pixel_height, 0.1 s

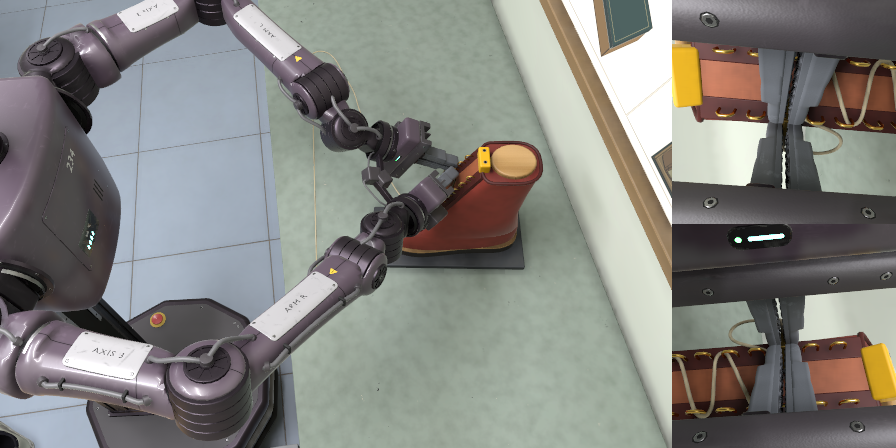R 129 887 617, 59 31 74, 48 -87 -3, 2. L 133 889 646, 87 49 -1, -49 87 3, 3. Base. Camera 1103, -7 86 51, 100 8 0

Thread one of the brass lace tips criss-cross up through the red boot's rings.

R448175215500500500498 L448162214500500500515 B500500500
